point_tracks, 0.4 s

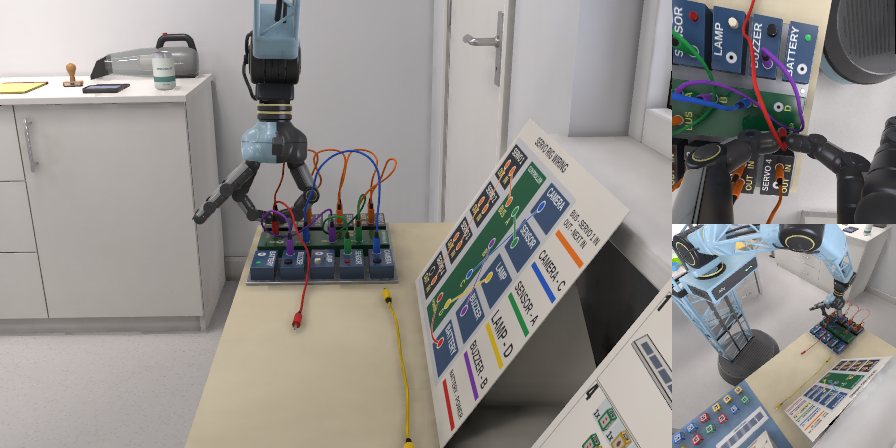R -108 -3 1257, -2 99 16, -100 0 -9, 5, tips 0 -16 157, 30 126 156, 0 12 159, -30 127 155. Base. Camera 463, -2 -94 -33
0: (273.6, 152.3, 1.237)
1: (280.4, 221.2, 1.258)
2: (266.4, 221.1, 1.255)
3: (0.000, -0.016, 0.157)
4: (0.030, 0.126, 0.156)
5: (0.000, 0.012, 0.159)
6: (-0.030, 0.127, 0.155)
base: (0.000, 0.000, 0.000)

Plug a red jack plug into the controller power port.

0: (273.5, 151.1, 1.237)
1: (281.5, 220.0, 1.257)
2: (264.9, 219.9, 1.254)
3: (0.000, -0.018, 0.157)
5: (0.000, 0.014, 0.158)
6: (-0.030, 0.126, 0.155)
